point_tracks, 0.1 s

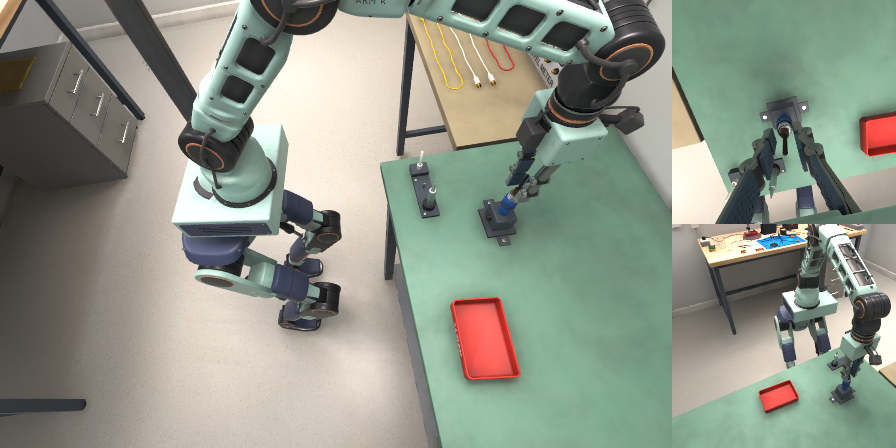R 336 -71 621, 10 46 88, 12 87 -47, 27. Base. Camera 696, -11 -46 -88
0: (549.3, 139.9, 0.515)
1: (514.6, 173.9, 0.632)
2: (524.4, 195.1, 0.610)
base: (0.000, 0.000, 0.000)

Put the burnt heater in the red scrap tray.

0: (548.3, 141.1, 0.517)
1: (514.2, 174.8, 0.634)
2: (523.9, 195.9, 0.612)
